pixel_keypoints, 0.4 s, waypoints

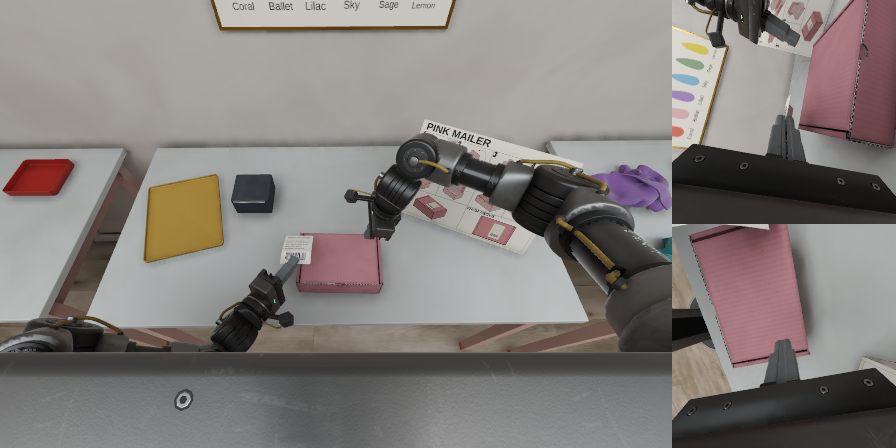R 88 28 781, -20 50 84, 0 -86 51, 0. L -106 96 731, 51 -65 56, -1 65 76, 0. Base. Head 0 59. Camera 830, 0 -52 -86

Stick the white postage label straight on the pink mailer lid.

R547478500532521498531507503 L465622502493569506493560499 B500500500
